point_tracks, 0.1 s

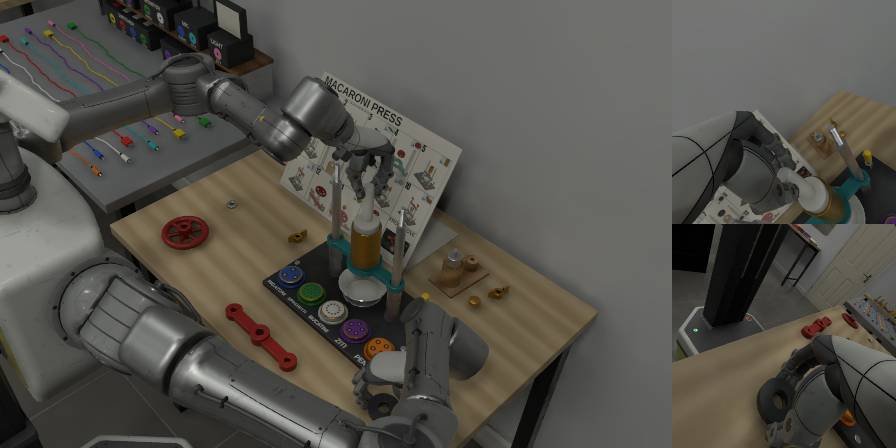R 85 328 1267, -1 74 67, -90 -30 31, 51, tips 13 15 134, 26 82 135, 7 82 135, -11 47 60. L 63 -65 1289, 0 74 67, -85 35 -39, 13, tips 15 -32 134, 25 -61 135, 6 -60 135, -11 -47 60. Base. Camera 1869, 2 -74 -67
0: (386.5, 364.5, 1.187)
1: (400.6, 412.4, 1.256)
2: (364.2, 397.5, 1.278)
3: (0.013, 0.015, 0.134)
4: (0.026, 0.082, 0.135)
5: (0.007, 0.082, 0.135)
6: (-0.011, 0.047, 0.060)
10: (371.7, 133.3, 1.209)
11: (361.7, 190.6, 1.283)
12: (376.6, 184.7, 1.296)
13: (0.015, -0.032, 0.134)
14: (0.025, -0.061, 0.135)
15: (0.006, -0.060, 0.135)
16: (-0.011, -0.047, 0.060)
base: (0.000, 0.000, 0.000)

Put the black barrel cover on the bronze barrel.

0: (386.5, 364.5, 1.187)
1: (396.8, 410.9, 1.259)
2: (367.9, 399.0, 1.276)
3: (0.014, 0.038, 0.131)
4: (0.025, 0.070, 0.133)
5: (0.007, 0.072, 0.133)
6: (-0.011, 0.047, 0.061)
10: (371.0, 148.9, 1.231)
11: (364.2, 203.1, 1.308)
12: (373.1, 199.6, 1.315)
13: (0.014, -0.054, 0.127)
14: (0.023, -0.051, 0.132)
15: (0.006, -0.048, 0.129)
16: (-0.011, -0.046, 0.060)
